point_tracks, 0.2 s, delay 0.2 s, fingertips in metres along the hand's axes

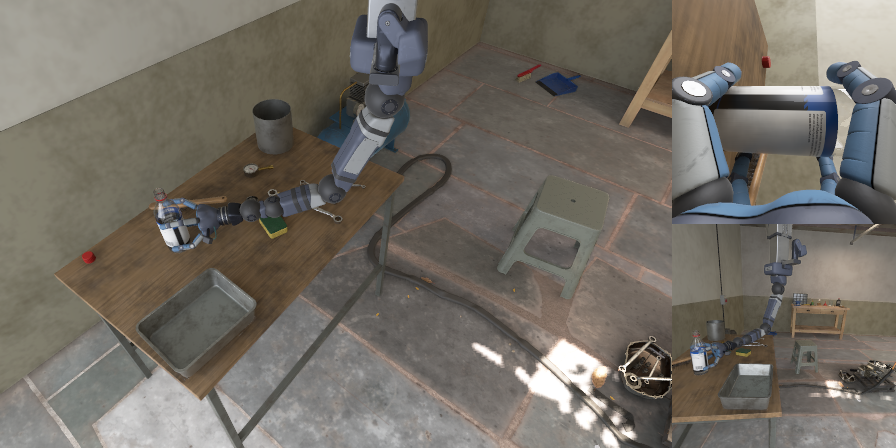R -515 7 1381, -98 20 -6, -20 -98 -1, 124, tips 0 -70 147, 70 0 147, 0 70 147, -71 0 147. Base. Camera 1892, 0 -68 -73
0: (209.1, 217.8, 1.388)
1: (175.7, 247.8, 1.382)
2: (166.4, 202.8, 1.380)
3 thumb: (0.000, -0.070, 0.147)
4 index: (0.070, 0.000, 0.147)
5 middle: (0.000, 0.070, 0.147)
6 ring: (-0.071, 0.000, 0.147)
base: (0.000, 0.000, 0.000)

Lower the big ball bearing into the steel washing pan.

0: (219.2, 215.8, 1.391)
1: (186.0, 245.8, 1.386)
2: (176.4, 200.8, 1.381)
4 index: (0.070, -0.001, 0.147)
5 middle: (0.000, 0.071, 0.147)
